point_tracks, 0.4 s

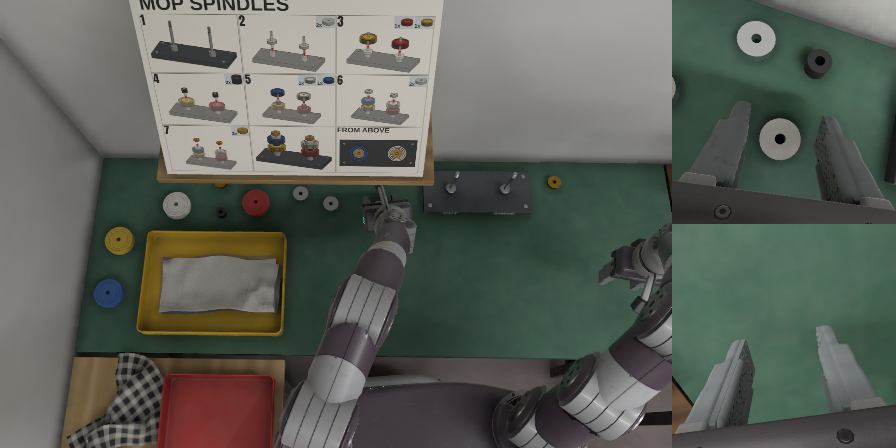R 550 107 1182, 0 33 94, -98 -18 7, 49. L 97 -47 1337, -7 -31 95, 99 -11 4, 50. Base. Camera 1287, -1 -32 -95
0: (648.1, 261.5, 1.068)
1: (636.4, 281.6, 1.179)
2: (600.2, 275.0, 1.184)
10: (387.6, 218.2, 1.223)
11: (395.1, 199.9, 1.339)
12: (363.3, 203.5, 1.336)
base: (0.000, 0.000, 0.000)

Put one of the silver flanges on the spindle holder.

0: (648.0, 261.5, 1.069)
1: (636.3, 281.5, 1.180)
2: (600.1, 274.9, 1.184)
10: (387.2, 220.4, 1.237)
11: (394.7, 202.0, 1.353)
12: (363.2, 205.5, 1.350)
